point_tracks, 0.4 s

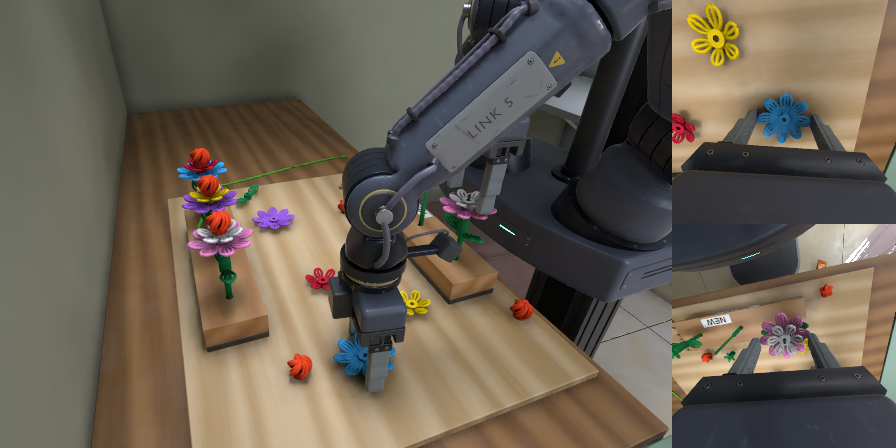R 187 -46 583, -2 85 53, 27 52 -81, 68. L 36 159 516, -2 85 53, 19 52 -83, 77. Base. Camera 432, 2 -85 -53
0: (487.0, 104.1, 0.519)
1: (452.9, 176.4, 0.619)
2: (486.5, 205.1, 0.547)
10: (370.5, 275.2, 0.453)
11: (374.8, 384.3, 0.476)
12: (355.3, 323.0, 0.556)
base: (0.000, 0.000, 0.000)

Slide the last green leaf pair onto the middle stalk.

0: (436.4, 78.8, 0.543)
1: (414.3, 157.8, 0.625)
2: (434.6, 170.8, 0.587)
10: (371.2, 264.0, 0.446)
11: (375.5, 375.1, 0.469)
12: (355.7, 314.6, 0.550)
